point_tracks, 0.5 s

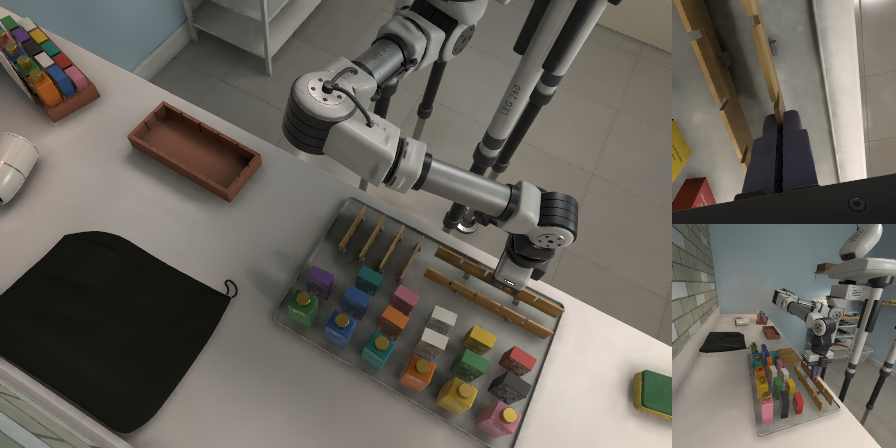R 294 99 923, -6 47 88, 49 -76 43, 2. Base. Camera 901, 5 -46 -89
0: (523.5, 249.8, 0.817)
1: (496.0, 282.8, 0.918)
2: (500.3, 272.9, 0.928)
base: (0.000, 0.000, 0.000)

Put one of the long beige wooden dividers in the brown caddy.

0: (492.1, 211.7, 0.771)
1: (467.0, 250.3, 0.873)
2: (471.4, 241.3, 0.881)
